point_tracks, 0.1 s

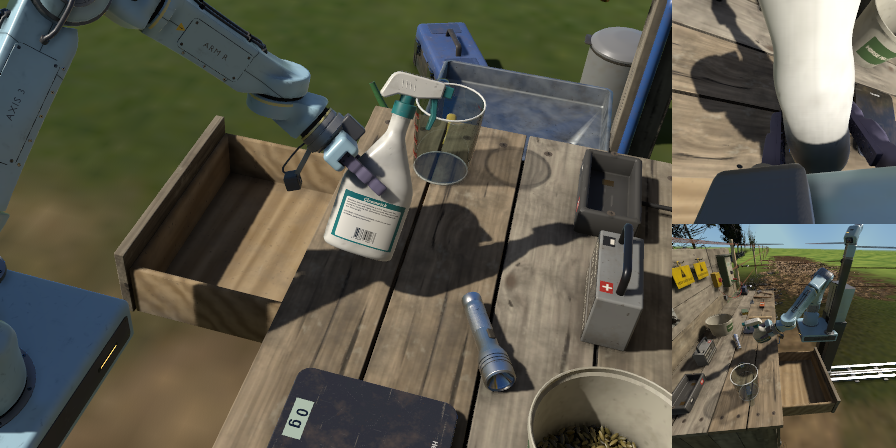R 57 -68 1199, 73 66 17, 1 24 -97, 55. Base. Camera 1756, 4 -75 -66
0: (314.2, 122.0, 1.178)
1: (372.5, 172.6, 1.235)
2: (375.2, 182.2, 1.162)
base: (0.000, 0.000, 0.000)

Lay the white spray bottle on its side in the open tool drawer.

0: (287.2, 119.8, 1.193)
1: (341.4, 176.0, 1.244)
2: (346.3, 179.1, 1.179)
